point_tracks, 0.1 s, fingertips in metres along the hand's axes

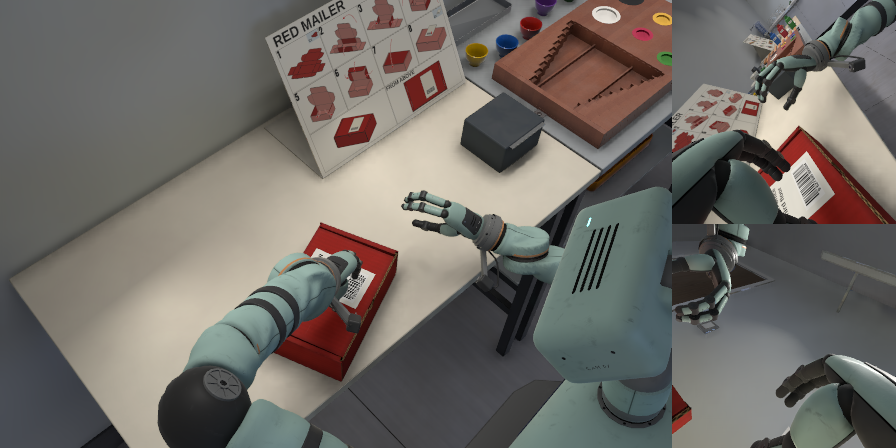R 135 -17 1254, -87 -10 48, -35 -55 -75, 44, tips 13 11 105, 18 68 106, 4 68 105. L 13 105 1161, 4 52 85, -42 78 -46, 50, tips 13 -8 105, 17 -71 105, 4 -71 106. Base. Camera 1116, -1 -60 -80
0: (480.1, 220.4, 1.196)
1: (417.9, 223.5, 1.278)
2: (407.8, 202.4, 1.230)
3 thumb: (0.013, 0.011, 0.105)
4 index: (0.018, 0.068, 0.106)
5 middle: (0.004, 0.068, 0.105)
10: (340.8, 251.7, 1.059)
11: (333.7, 306.8, 1.145)
12: (352.0, 270.7, 1.177)
13 thumb: (0.013, -0.008, 0.105)
14 index: (0.017, -0.071, 0.105)
15 middle: (0.004, -0.071, 0.106)
base: (0.000, 0.000, 0.000)

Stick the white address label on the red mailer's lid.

0: (479.9, 220.6, 1.196)
1: (417.8, 223.8, 1.278)
2: (407.6, 202.7, 1.229)
3 thumb: (0.013, 0.010, 0.105)
10: (323.6, 277.9, 1.022)
11: (318.8, 334.0, 1.109)
12: (339.0, 286.7, 1.145)
13 thumb: (0.013, -0.001, 0.104)
14 index: (0.017, -0.078, 0.105)
15 middle: (0.003, -0.077, 0.105)
